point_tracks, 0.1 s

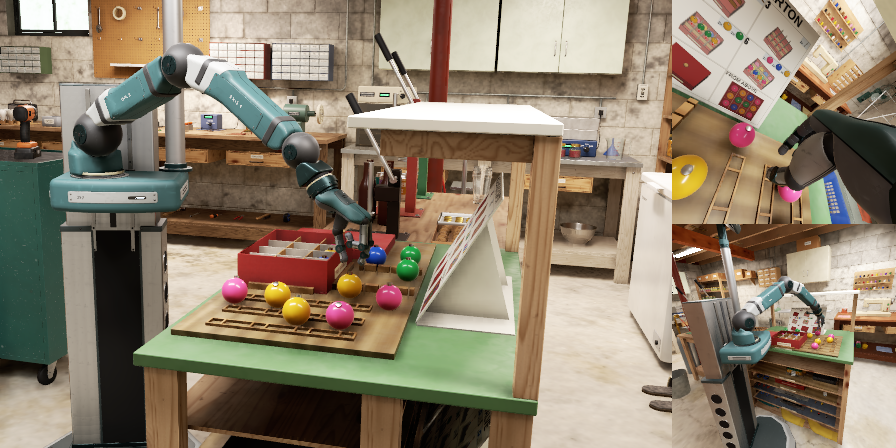R 33 66 1358, 0 98 19, 84 10 -53, 12, tips 15 28 124, 15 66 125, 6 44 74. Base. Camera 1308, 3 -98 -20
0: (351.9, 196.5, 1.335)
1: (344.8, 255.1, 1.366)
2: (358.7, 257.2, 1.349)
3: (0.015, 0.028, 0.124)
4: (0.015, 0.066, 0.125)
5: (0.006, 0.044, 0.074)
base: (0.000, 0.000, 0.000)

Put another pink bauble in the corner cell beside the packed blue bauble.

0: (351.9, 196.3, 1.336)
1: (344.9, 254.9, 1.367)
2: (358.6, 256.9, 1.350)
3: (0.015, 0.027, 0.124)
5: (0.006, 0.043, 0.074)
base: (0.030, 0.001, 0.063)
